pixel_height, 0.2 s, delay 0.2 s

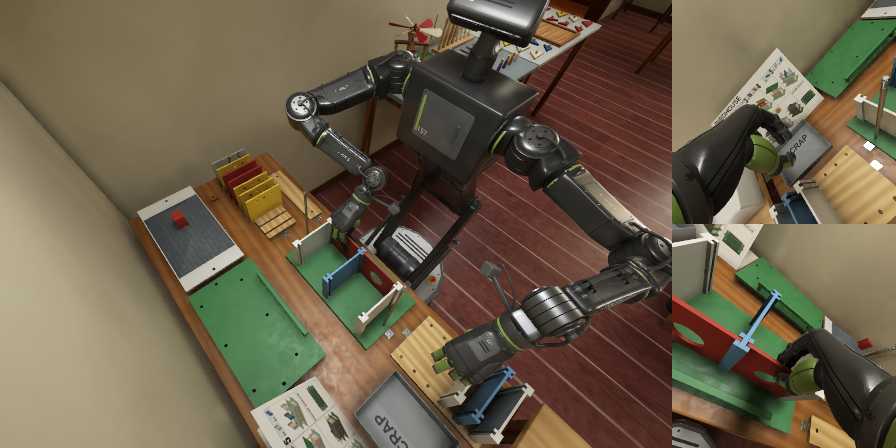R 60 819 521, -3 100 -1, -76 -3 -64, 2, tips 15 37 124, 24 54 126, 6 54 125, -10 43 56, -22 42 51. L 253 650 130, 0 100 1, 90 0 43, 20, tips 15 -29 125, 23 -65 125, 6 -64 125, -10 -40 66, -22 -39 60. Base. Camera 939, 3 82 57, 100 -4 0

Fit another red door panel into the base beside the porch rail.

R345234134500500500512t500492500i500507500m500508500r500500501l500499502 L447356289500500500501t500500500i500500500m500499500r500500500l500500500
